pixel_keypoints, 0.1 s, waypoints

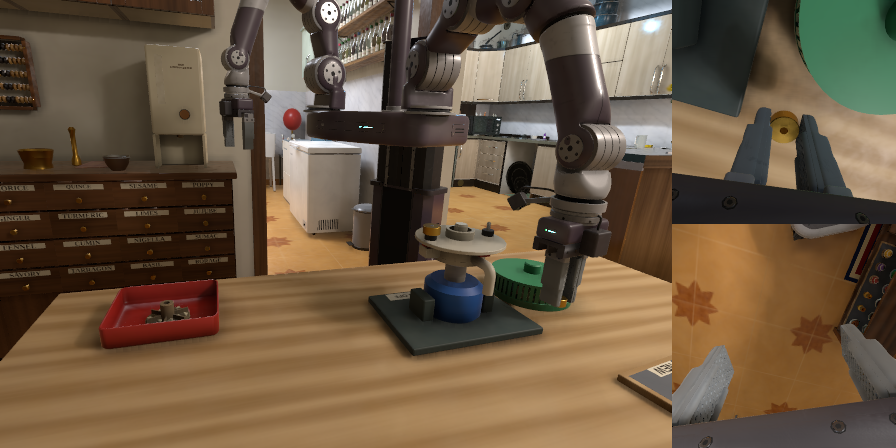R -279 -230 1062, -3 96 28, 69 22 -69, 94. L 346 109 578, -3 96 27, 90 -9 42, 24. Base. Camera 305, 3 -96 -27

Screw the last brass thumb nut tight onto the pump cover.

R401313500393377500413381500 L743441474728554473725560479 B500500500
